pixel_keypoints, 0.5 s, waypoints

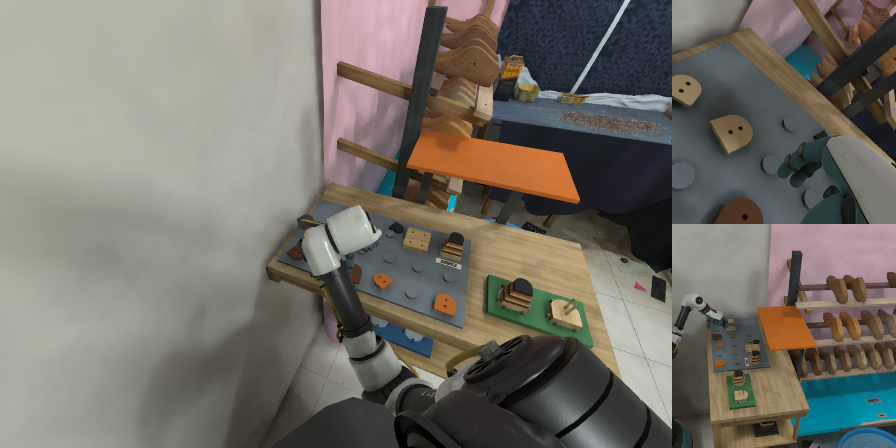R 48 80 680, 1 73 69, 31 -65 69, 73, tips 15 3 125, 24 91 126, 6 90 126, -10 40 66, -21 39 59. Base. Head -31 44. Camera 624, 0 -72 -69

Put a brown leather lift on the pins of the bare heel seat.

R517524582511587579518551566t500500500i500500500m500500500r500500499l500500500 B500500500
